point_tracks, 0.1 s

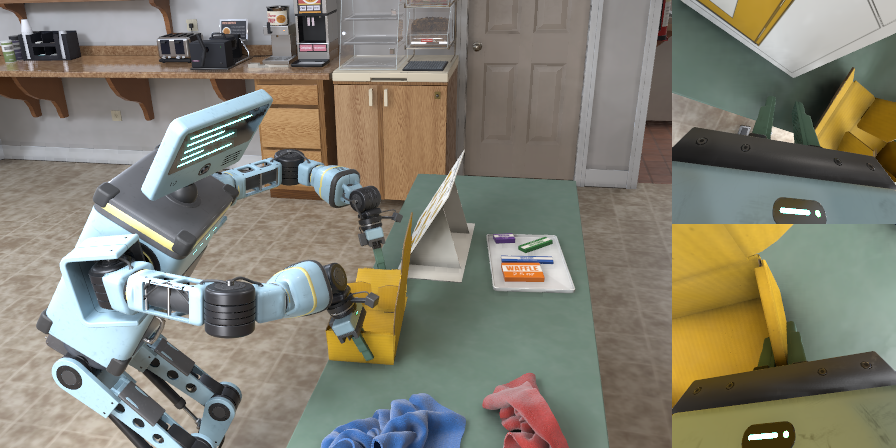R 77 303 1602, 47 84 27, -20 40 -90, 9. L 134 129 1995, 24 97 7, 5 6 -100, 24. Base. Camera 952, -5 -91 -40
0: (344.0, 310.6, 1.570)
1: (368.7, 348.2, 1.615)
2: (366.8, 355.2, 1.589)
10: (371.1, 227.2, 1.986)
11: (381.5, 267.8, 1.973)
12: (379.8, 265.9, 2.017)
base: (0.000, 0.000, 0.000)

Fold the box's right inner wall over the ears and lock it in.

0: (344.2, 312.5, 1.571)
1: (369.0, 350.4, 1.614)
2: (367.2, 356.7, 1.590)
10: (371.3, 224.1, 1.981)
11: (381.8, 264.7, 1.967)
12: (380.1, 262.8, 2.011)
